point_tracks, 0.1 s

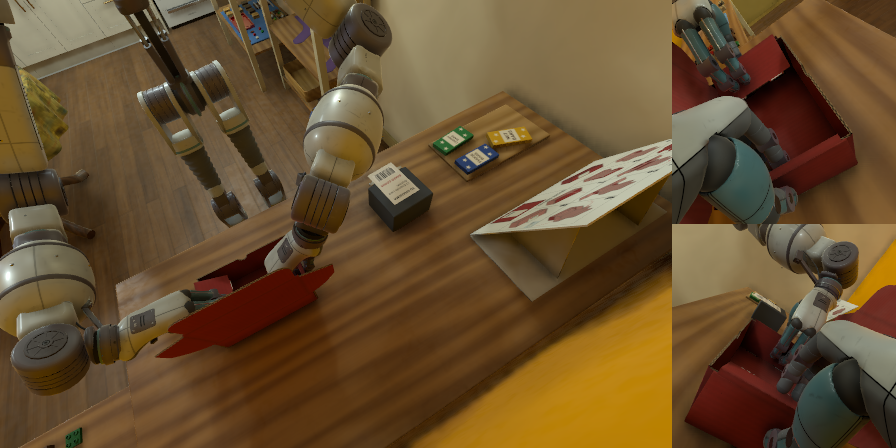R -263 195 649, 46 30 83, 78 -59 -22, 44, tips 22 26 153, 30 90 154, 6 91 154. L -78 113 703, 25 44 86, 84 -55 4, 4, tips 22 -46 150, 30 -69 152, 7 -71 151. Base. Camera 688, -11 -51 -85
0: (159.4, 310.7, 0.549)
1: (202.4, 321.6, 0.656)
2: (222.8, 306.0, 0.642)
3: (0.022, 0.026, 0.153)
4: (0.030, 0.090, 0.154)
5: (0.006, 0.091, 0.154)
10: (280.7, 253.3, 0.599)
11: (305.8, 268.6, 0.703)
12: (297.3, 274.3, 0.703)
13: (0.022, -0.046, 0.150)
14: (0.030, -0.069, 0.152)
15: (0.007, -0.071, 0.151)
base: (0.000, 0.000, 0.000)

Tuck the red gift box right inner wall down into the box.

0: (165.7, 310.9, 0.553)
1: (203.7, 323.4, 0.660)
2: (224.1, 309.2, 0.651)
3: (0.022, 0.029, 0.153)
4: (0.030, 0.087, 0.154)
5: (0.006, 0.089, 0.154)
10: (281.7, 255.4, 0.609)
11: (305.6, 270.5, 0.713)
12: (298.5, 275.2, 0.713)
13: (0.025, -0.072, 0.139)
14: (0.029, -0.054, 0.146)
15: (0.007, -0.066, 0.149)
